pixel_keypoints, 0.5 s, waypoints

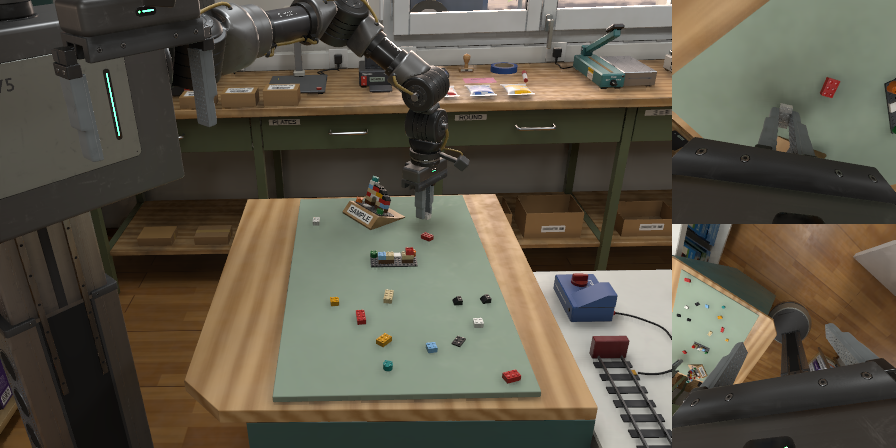R -171 -89 581, 3 89 46, -70 35 -63, 110. L 201 -29 1428, 4 89 46, -68 36 -64, 15. Base. Camera 1545, -3 -89 -46

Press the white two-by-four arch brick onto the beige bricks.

R292154499373331500250385500 L572413417570496419572488420 B500500500
